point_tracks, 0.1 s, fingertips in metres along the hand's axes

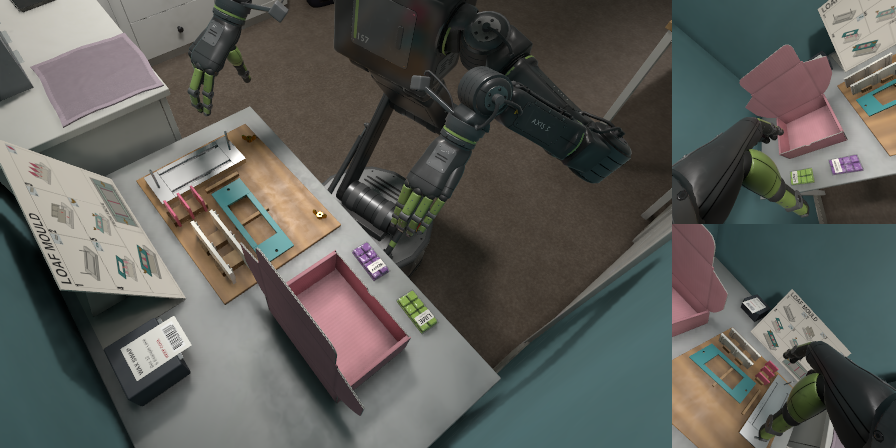R -222 -264 880, -3 53 85, -63 65 -42, 96, tips 15 -12 123, 24 105 124, 6 106 125, -10 40 66, -22 39 60. L 146 -40 798, -3 53 85, 63 -65 42, 96, tips 15 12 123, 21 -106 124, 4 -106 125, -13 -107 122, -28 -104 102. Base. Camera 942, 3 -53 -85
0: (212.0, 38.9, 0.778)
1: (245.1, 76.9, 0.904)
2: (202.8, 107.2, 0.855)
3 thumb: (0.015, -0.012, 0.123)
4 index: (0.024, 0.105, 0.124)
5 middle: (0.006, 0.106, 0.125)
6 ring: (-0.010, 0.040, 0.066)
7 little: (-0.022, 0.039, 0.060)
10: (428.9, 158.0, 0.696)
11: (431.9, 181.4, 0.823)
12: (397.1, 221.6, 0.774)
13 thumb: (0.015, 0.012, 0.123)
14 index: (0.021, -0.106, 0.124)
15 middle: (0.004, -0.106, 0.125)
16 ring: (-0.013, -0.107, 0.122)
17 little: (-0.028, -0.104, 0.102)
base: (0.000, 0.000, 0.000)

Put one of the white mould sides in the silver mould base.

0: (211.6, 45.3, 0.773)
1: (245.9, 82.4, 0.899)
2: (202.8, 113.2, 0.851)
4 index: (0.023, 0.106, 0.124)
7 little: (-0.022, 0.039, 0.059)
10: (429.0, 158.3, 0.696)
11: (432.0, 181.6, 0.823)
12: (397.2, 221.8, 0.774)
